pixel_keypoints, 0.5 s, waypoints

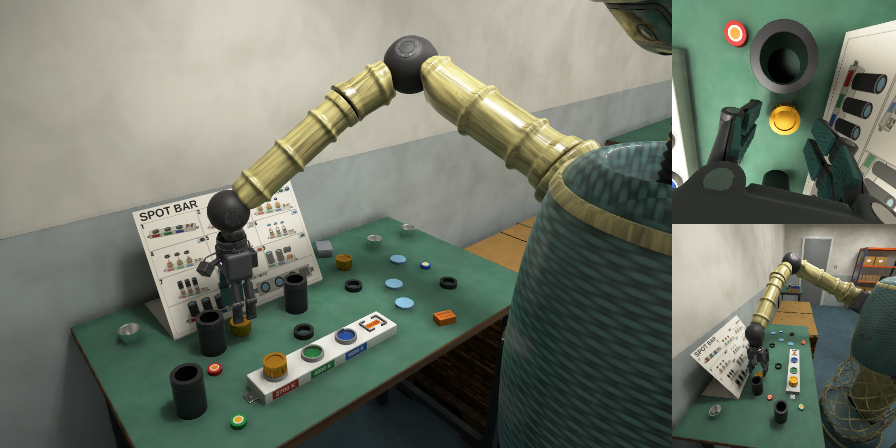R -218 183 1110, 0 91 42, -50 -36 79, 66. Base. Camera 1496, 0 -91 -41

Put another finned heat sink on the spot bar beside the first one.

R399573517 B500500500
